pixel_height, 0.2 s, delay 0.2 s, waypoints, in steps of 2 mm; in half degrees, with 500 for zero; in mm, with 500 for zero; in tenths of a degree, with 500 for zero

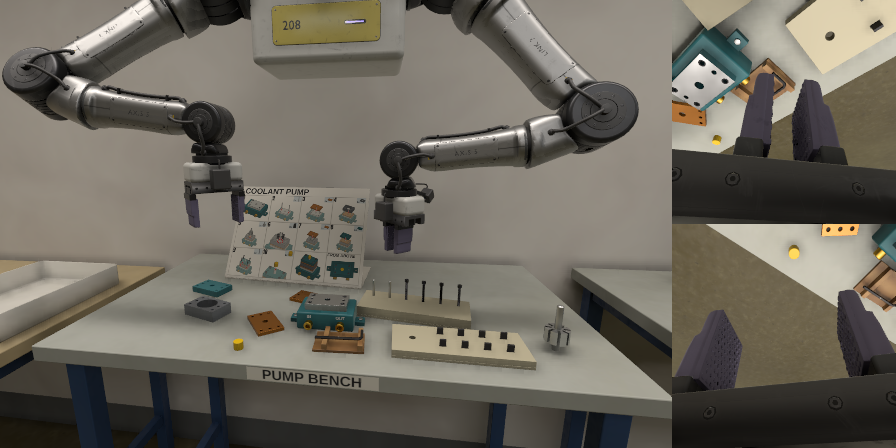R -230 125 663, 0 100 0, 81 0 59, 72. L 125 193 700, 0 100 0, 53 0 -85, 18. Base. Camera 1240, 0 21 98, 100 1 0

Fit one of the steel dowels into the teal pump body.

R222231533500481500500 L381256499500522500500 B500500500
